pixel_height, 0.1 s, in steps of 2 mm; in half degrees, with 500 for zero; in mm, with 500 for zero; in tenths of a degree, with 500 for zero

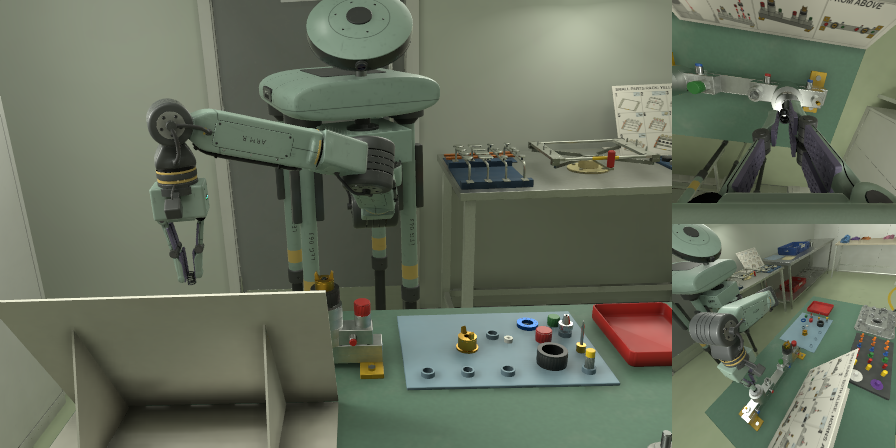R -264 385 940, 1 100 0, -99 1 -10, 12. Base. Camera 1425, -2 32 95, 100 5 0

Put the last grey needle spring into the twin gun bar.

R189273514500500501496 B500500500
